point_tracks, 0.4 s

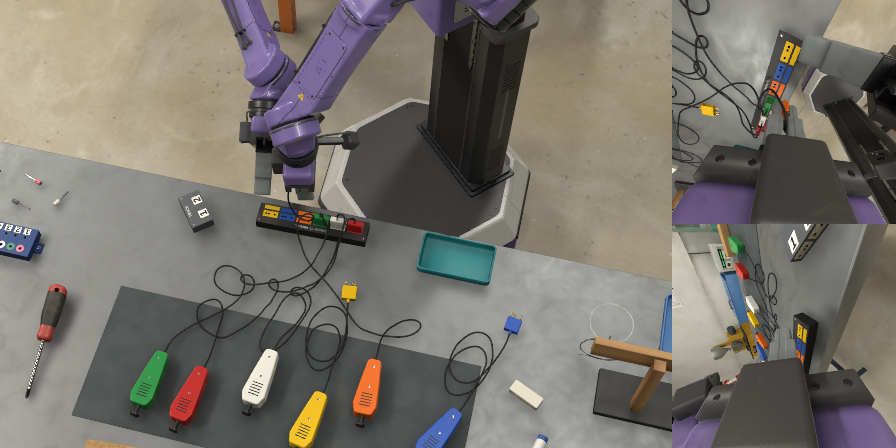R -130 -64 1981, -7 100 1, -2 -1 100, 0. L -53 -59 1944, 7 48 88, 3 -88 48, 9. Camera 1755, -2 -49 -87
0: (265.8, 119.3, 1.980)
1: (261.1, 187.0, 1.971)
2: (261.6, 187.2, 1.991)
10: (297.6, 152.0, 1.839)
11: (305.1, 181.7, 1.951)
12: (304.3, 196.0, 1.937)

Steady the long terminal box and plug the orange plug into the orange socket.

0: (264.8, 123.3, 1.984)
1: (260.8, 191.0, 1.977)
2: (262.1, 191.1, 1.997)
10: (301.1, 153.1, 1.845)
11: (306.0, 185.6, 1.955)
12: (303.3, 195.2, 1.945)
